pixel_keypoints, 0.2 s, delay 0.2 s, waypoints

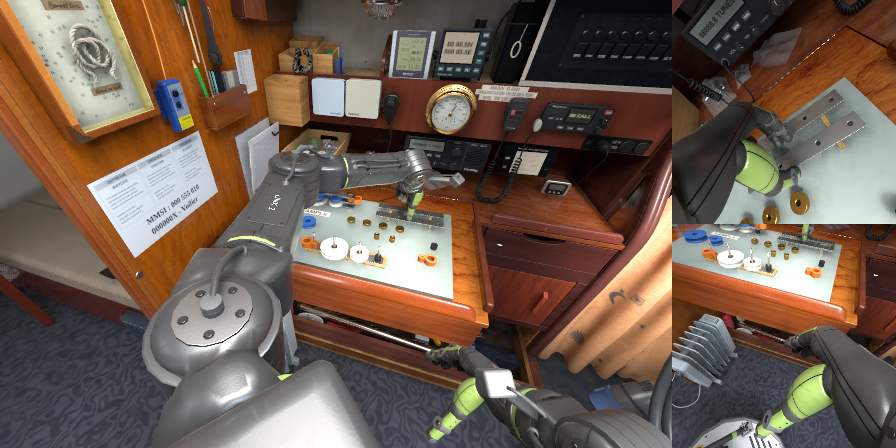R 154 262 420, -51 64 57, 29 -50 82, 96, tips 15 -12 123, 21 106 124, 4 106 125, -13 107 122, -28 104 102. L 227 -37 814, 0 78 62, -31 59 -75, 32, tips 15 -23 124, 23 -70 125, 6 -70 125, -10 -40 66, -21 -39 60. Base. Head 59 38. Camera 530, 0 -78 -62

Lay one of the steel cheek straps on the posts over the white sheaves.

R662709497596809499596697499 L581431506572492502574474510t500500501i501500500m500500501r500500499l500500500 B500500500
